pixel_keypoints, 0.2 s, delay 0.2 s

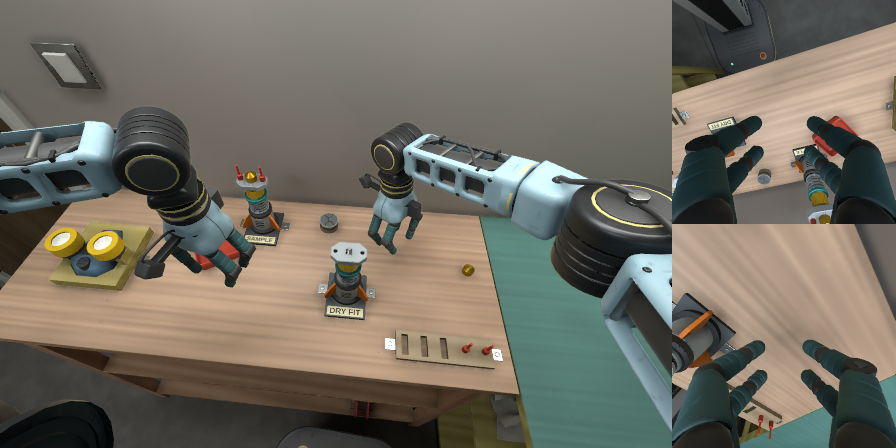R 126 28 675, 11 69 72, 73 -55 42, 38, tips 18 -27 131, 19 27 131, -19 27 131, -19 -27 131. L -182 62 489, 0 61 79, -93 -30 23, 46, tips 19 31 131, 19 -31 131, -19 -31 131, -19 31 131. Base. Camera 1481, 0 -61 -79

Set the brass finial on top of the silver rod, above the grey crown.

R604450504597522508591491524t500500500i500500500m500500500r500500500 L355485500367549499400567501i500500500m500500500r500500500 B500500500
